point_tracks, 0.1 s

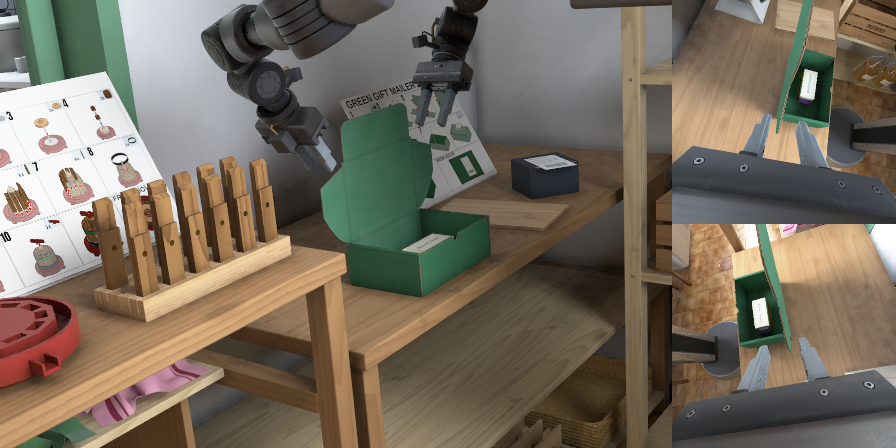R 191 -209 1883, -27 93 -23, -78 -8 62, 41. L -30 -106 1617, 46 59 66, 79 8 -61, 36. Base. Camera 1331, -10 -95 -28
0: (444.9, 64.9, 1.911)
1: (443.2, 118.6, 1.864)
2: (417.5, 118.4, 1.901)
10: (283.1, 115.1, 1.538)
11: (330.5, 162.2, 1.600)
12: (305.3, 161.0, 1.635)
base: (0.000, 0.000, 0.000)

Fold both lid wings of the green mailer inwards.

0: (445.2, 65.4, 1.911)
1: (442.9, 119.1, 1.866)
2: (418.4, 118.9, 1.901)
10: (283.1, 115.0, 1.538)
11: (330.4, 162.3, 1.601)
12: (305.3, 161.1, 1.635)
